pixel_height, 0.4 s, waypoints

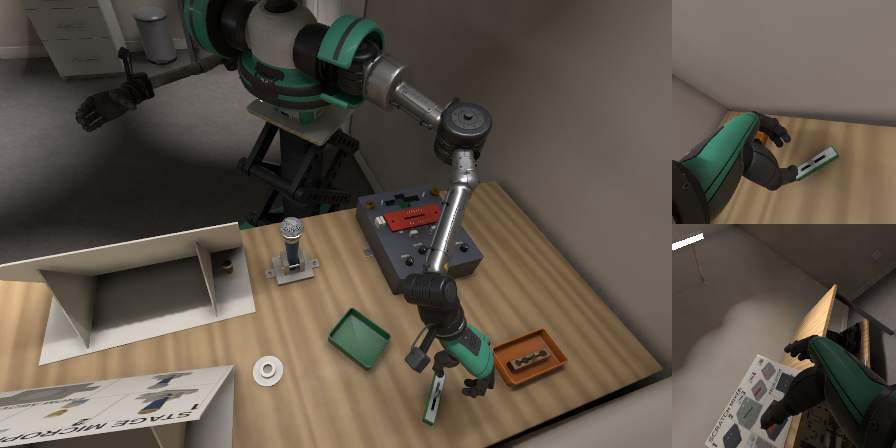R -539 531 795, 49 -16 -86, -87 0 -50, 96, tips 15 -12 123, 21 106 124, 4 106 125, -13 107 122, -28 104 102. L 269 652 202, 1 100 -5, -89 4 45, 36, tips 15 -21 124, 24 -72 125, 6 -73 125, -10 -40 66, -21 -39 60. Base. Camera 744, 6 76 65, 100 -8 0

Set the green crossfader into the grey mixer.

R106110213500500500500 L438390062505495503498t500498500i500501500m500501500r500500500l500499500 B500500500
